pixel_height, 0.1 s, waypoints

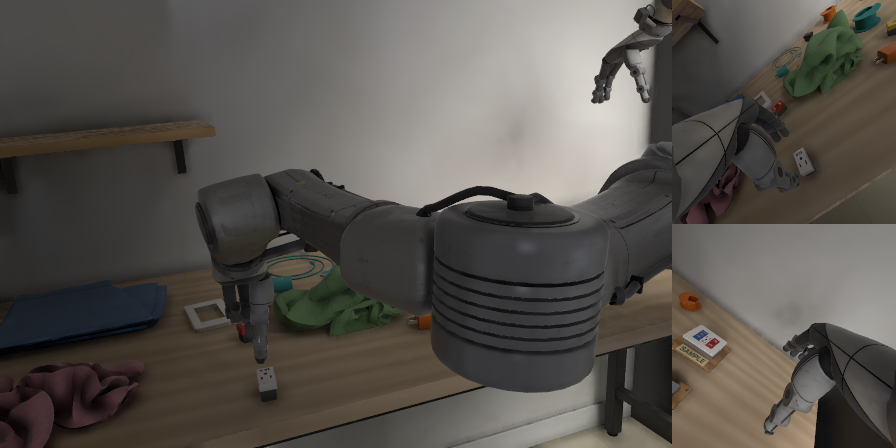R 628 84 1247, 0 100 0, -36 0 93, 104, tips 9 -10 133, 25 112 135, 7 113 135, -11 113 131. L -132 339 693, 0 100 0, 25 0 -97, 59, tips 12 -13 134, 26 -88 135, 6 -89 135, -11 -43 71. Base. Camera 427, -2 25 97, 100 7 0

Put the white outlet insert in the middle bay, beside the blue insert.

R619096343500500500500 L259341083500501500499t500500500i500499500m500500500r500500500 B500500500
